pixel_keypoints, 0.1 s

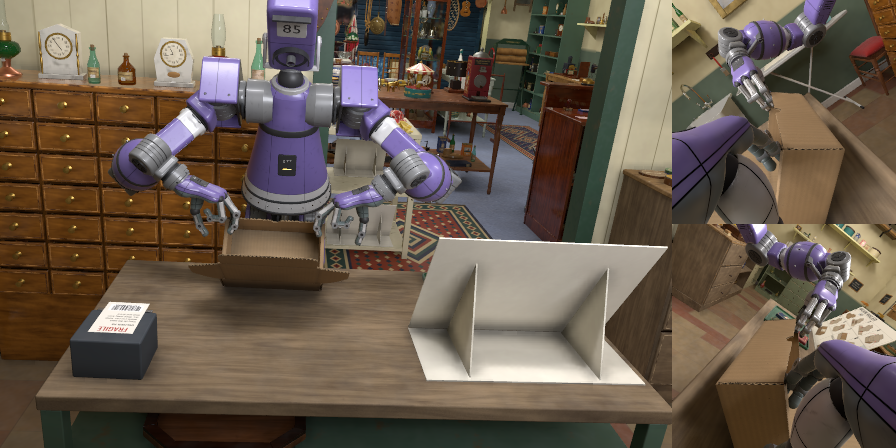R -271 12 1394, 14 93 33, 99 -13 -6, 45, tips 15 17 124, 24 78 125, 6 76 125, -10 40 66. L 9 26 1408, -27 91 31, 96 23 16, 80, tips 15 -2 125, 24 -98 125, 6 -96 125, -10 -40 66. Base. Camera 630, 7 -94 -33

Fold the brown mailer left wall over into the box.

R370433500369509500394504501t500500500i500499500r500500500 L517444500521523500483509501t500500500i500502500m500503501r500500500 B500500500
